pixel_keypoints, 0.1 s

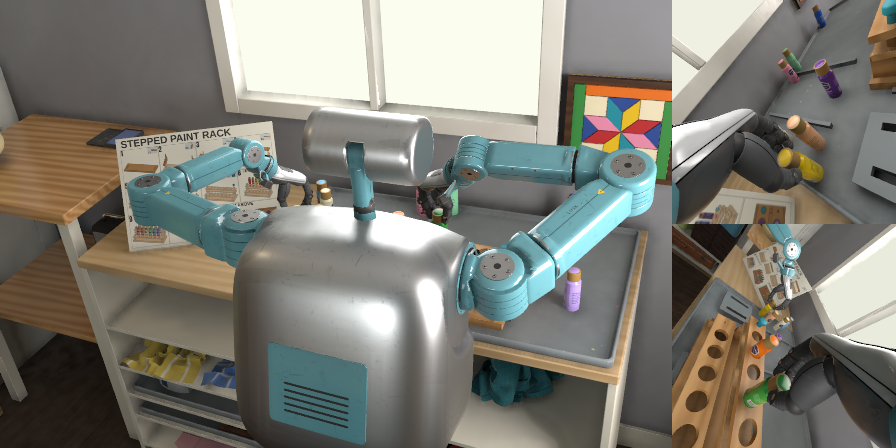R 220 -20 1636, 17 74 65, -59 -45 67, 21, tips 15 27 124, 24 63 126, 6 64 125. L -101 -37 1938, 10 85 52, -81 37 -45, 29, tips 15 -24 124, 24 -68 126, 7 -69 125. Base. Camera 1082, -10 -84 -53

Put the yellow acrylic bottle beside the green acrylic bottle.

R597421505605492506597483500t501511497i499493498m500495498 L454415500453481501467473499t500497500i500505500m500505500 B500500500
